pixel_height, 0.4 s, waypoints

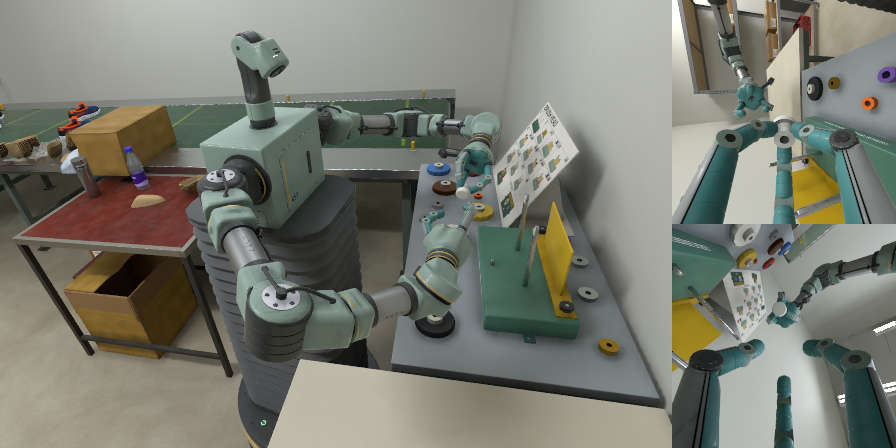R 214 492 746, 39 0 92, -39 -91 17, 50, tips 0 -34 147, 28 17 147, -28 17 147. L 282 516 923, -44 30 -85, -34 81 47, 18, tips 0 17 146, 15 -8 147, -14 -8 147. Base. Camera 736, -5 54 84, 100 10 0

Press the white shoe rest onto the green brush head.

R458221230500500500502t500500500i501501500m499501500 L464199229473490521486t500490495i492507496m509507495 B500500500
